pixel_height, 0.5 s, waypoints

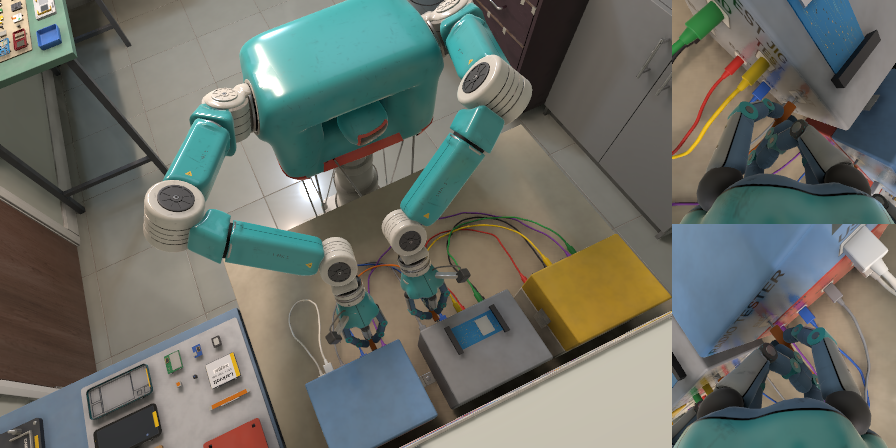R -47 908 186, 21 84 -50, -34 54 77, 0, tips 0 24 80, 8 0 121, 0 -5 97, -12 0 121. L 86 917 244, 26 83 -49, 38 -55 -74, 0, tips 0 -24 80, 10 0 120, 0 5 97, -9 0 120. Base. Camera 1021, -11 89 45, 99 13 0

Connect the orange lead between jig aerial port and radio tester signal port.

R370342114500501500500t500500505i485500490m500493488r515500491 L433313104499501500500t500500505i485500492m500507488r515500492 B500500500
